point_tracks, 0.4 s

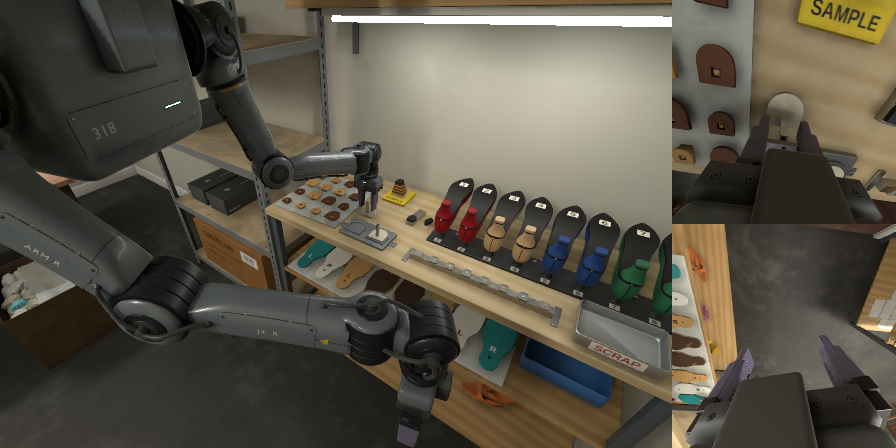R 133 314 552, 4 81 59, -36 56 -75, 94. L 119 -72 1202, 4 81 58, 81 32 -49, 40. Base. Camera 699, -4 -81 -59
0: (420.1, 367.1, 0.482)
1: (417.6, 374.8, 0.595)
2: (405.3, 440.2, 0.510)
10: (367.5, 175.2, 1.132)
11: (373.7, 206.3, 1.187)
12: (359.9, 201.6, 1.217)
base: (0.000, 0.000, 0.000)

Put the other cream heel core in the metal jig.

0: (419.9, 367.0, 0.482)
1: (417.4, 374.8, 0.595)
2: (405.1, 440.1, 0.510)
10: (367.4, 176.7, 1.135)
11: (373.6, 207.6, 1.191)
12: (359.8, 202.9, 1.220)
